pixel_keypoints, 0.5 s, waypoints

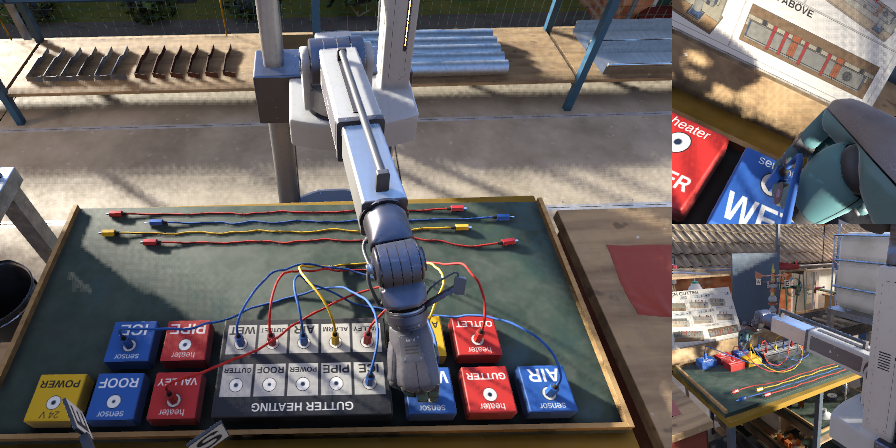R 157 271 781, 27 65 71, -5 74 -67, 0, tips 9 41 121, 17 61 122, 7 33 71, -8 29 65, -17 31 57. Base. Camera 849, 0 -64 -77

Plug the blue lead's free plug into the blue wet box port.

R569680467580720475581746466t506486502i498505500m499504516r500502513l500502512
